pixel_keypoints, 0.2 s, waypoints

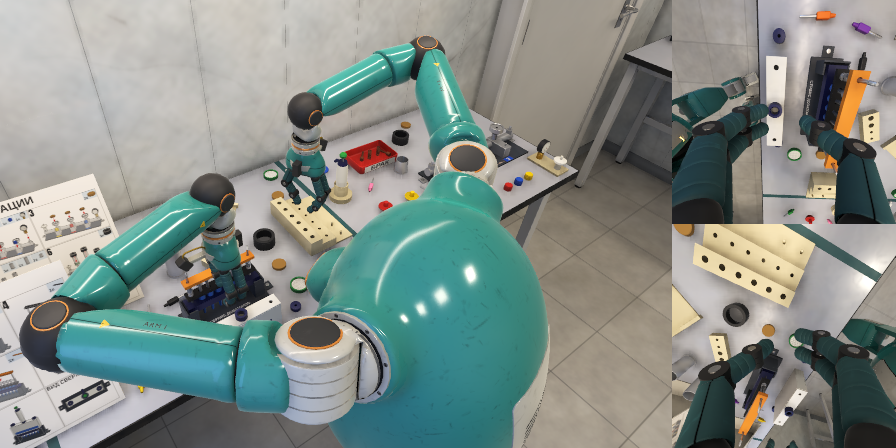R -71 -51 1136, -5 73 68, 90 33 -29, 23, tips 0 -20 146, 12 20 146, -12 19 146. L -215 126 967, -5 74 67, -60 -56 57, 34, tips 0 26 145, 12 -25 147, -12 -25 146. Base. Camera 924, 4 -74 -67

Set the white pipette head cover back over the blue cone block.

R469401500459460501478471499t500500500i500500500m500500500 L387549507388601504399625508t500500500i500500500m500500500 B500500500
